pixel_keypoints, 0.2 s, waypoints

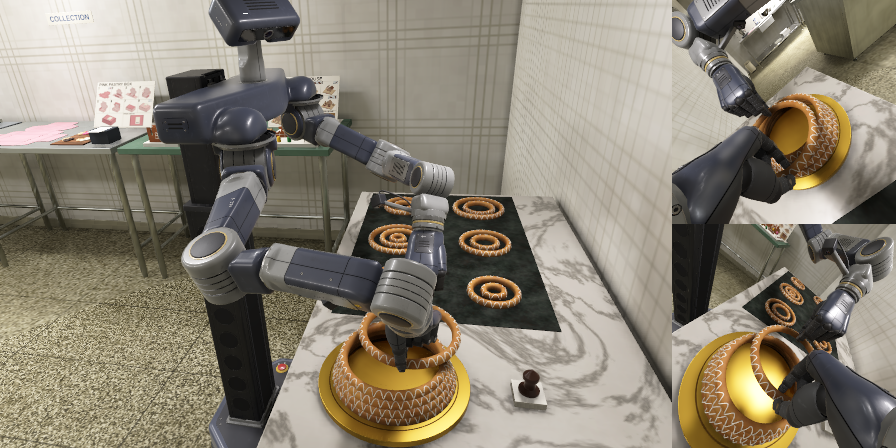R 108 219 730, 5 90 43, 26 -43 86, 1, tips 15 36 125, 16 59 126, 7 45 64, -10 42 57, -22 41 51. L 153 149 874, 5 90 43, 27 -43 86, 1, tips 15 -36 125, 16 -60 125, 7 -45 64, -10 -42 56, -22 -42 51. Base. Camera 617, -5 -90 -43

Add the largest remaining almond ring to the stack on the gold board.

R552624470551722475553711470t501509497i501493497m500499501r500499500l501499501 L568542475567621473566627479t501492497i502508498m500500500r500501501l500500500 B500500500
